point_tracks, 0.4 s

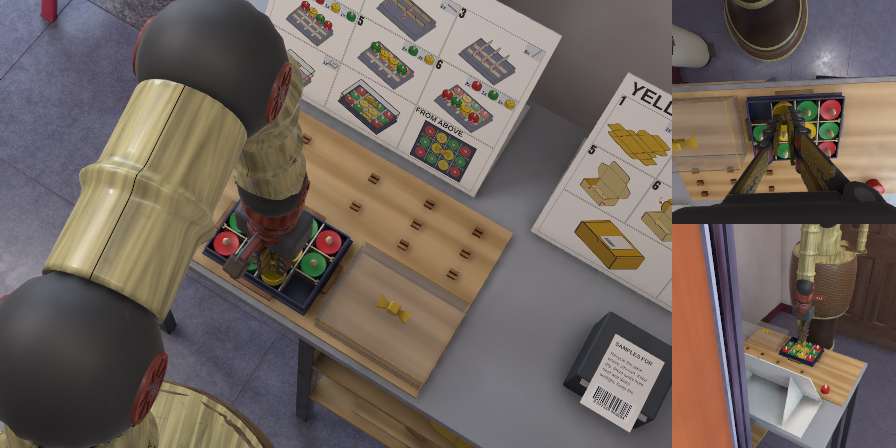R -87 53 1352, -5 37 93, -85 -51 16, 8. Camera 1347, 5 -37 -93
0: (273.4, 230.1, 1.241)
1: (282.7, 265.4, 1.350)
2: (266.1, 255.1, 1.354)

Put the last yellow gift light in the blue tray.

0: (273.7, 232.4, 1.249)
1: (282.3, 266.7, 1.359)
2: (267.3, 257.4, 1.363)
